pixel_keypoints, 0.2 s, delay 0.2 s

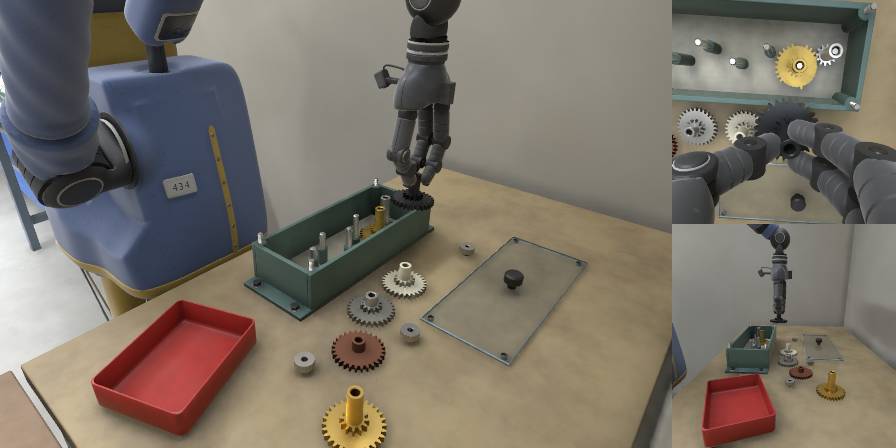R 129 -85 765, -2 88 48, 67 -35 66, 4, tips 0 -13 176, 15 13 177, -15 14 178. Base. Camera 1283, 0 -88 -48

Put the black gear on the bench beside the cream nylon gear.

R607389529596492528602486523t500515493i500491496m500486494 B500500500
